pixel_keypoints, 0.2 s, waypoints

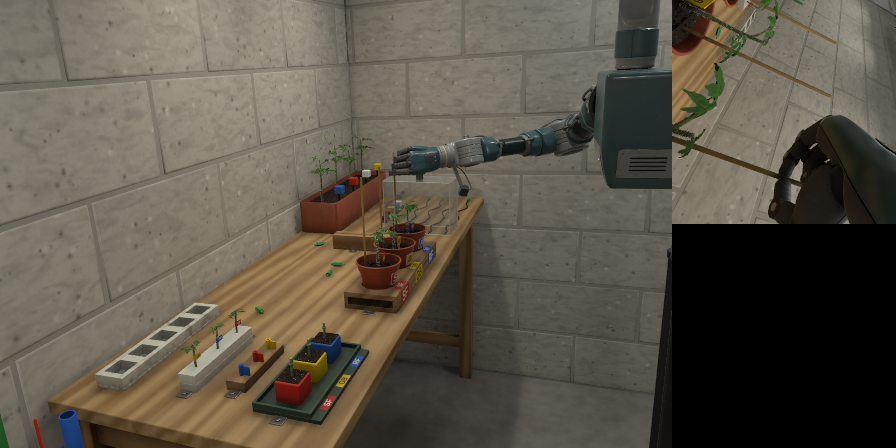R 149 -143 1531, -83 12 54, -53 13 -84, 0, tips 18 37 106, 20 52 108, 7 45 63, -10 43 56, -22 42 51. Base. Camera 549, -6 -96 -27

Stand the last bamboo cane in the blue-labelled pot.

R592411501554422501551423501t500505498i500496498m500500500r500500500l501499501 B500500500
